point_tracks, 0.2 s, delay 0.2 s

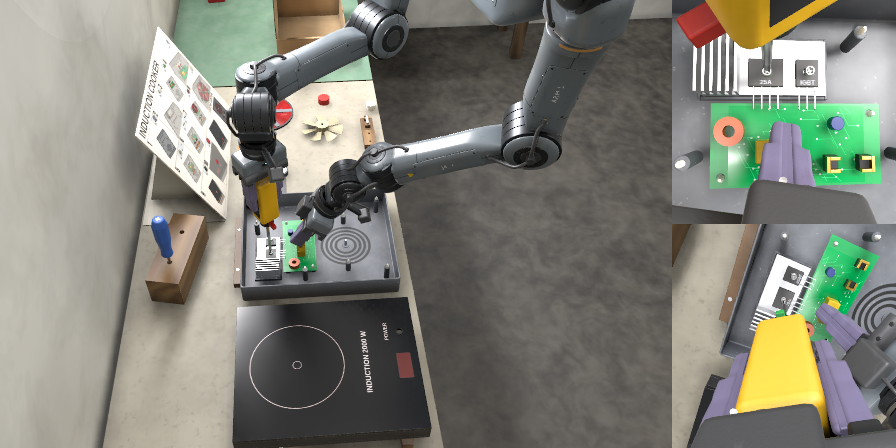R -143 -53 1313, 1 68 73, 80 -44 41, 46. L -81 32 1429, -50 55 67, 10 -73 68, 0. Base. Camera 1900, 0 -68 -73
0: (257.6, 150.1, 1.226)
1: (248.9, 203.5, 1.300)
2: (277.0, 189.3, 1.327)
10: (324.4, 206.2, 1.349)
11: (297.9, 234.5, 1.436)
12: (296.6, 241.4, 1.422)
base: (0.000, 0.000, 0.000)

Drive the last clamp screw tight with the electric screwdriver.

0: (257.5, 148.4, 1.223)
1: (251.0, 200.9, 1.300)
2: (274.9, 188.9, 1.322)
10: (324.8, 207.8, 1.352)
11: (298.6, 236.0, 1.439)
12: (297.3, 242.9, 1.426)
